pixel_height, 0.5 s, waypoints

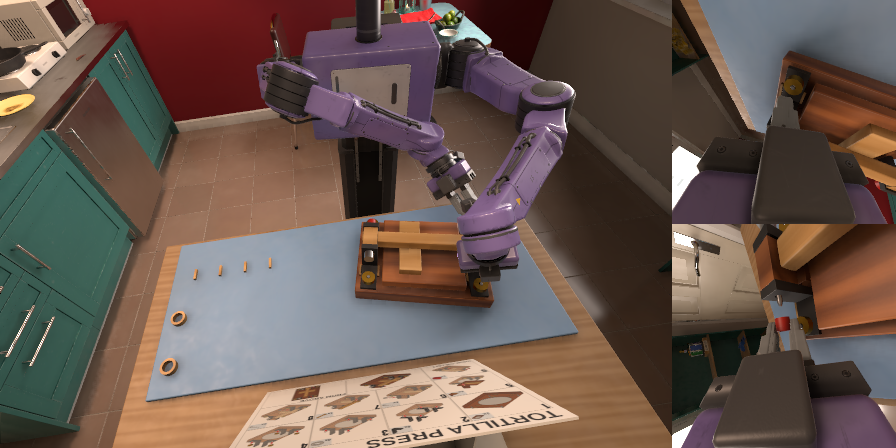R 273 602 524, 50 58 -64, -70 71 9, 19. L 255 597 365, 28 93 23, -96 26 12, 0. Base. Camera 709, -7 76 65, 100 9 0

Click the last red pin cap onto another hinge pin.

R472215107500500500481 L484269112500500500500 B500500500
